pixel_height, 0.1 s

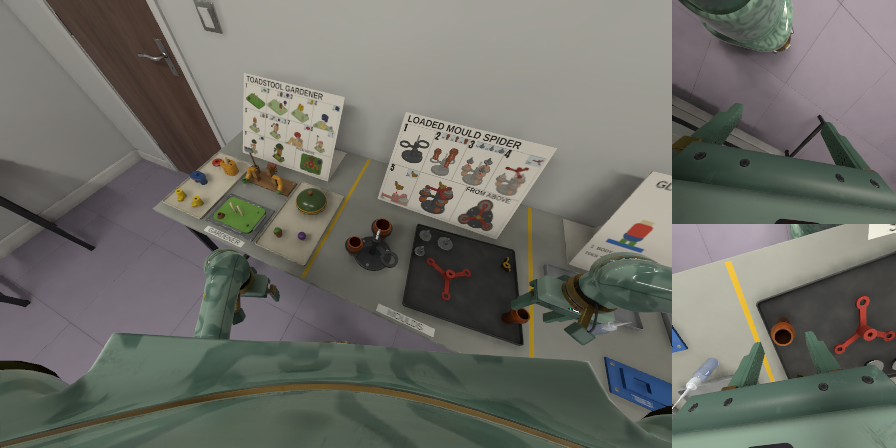R 461 552 119, -1 100 0, -91 -1 42, 58. L -231 656 183, 0 100 0, -100 0 5, 110. Base. Camera 660, 0 83 55, 100 0 0

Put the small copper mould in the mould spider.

R529311100 L255295004 B500500500
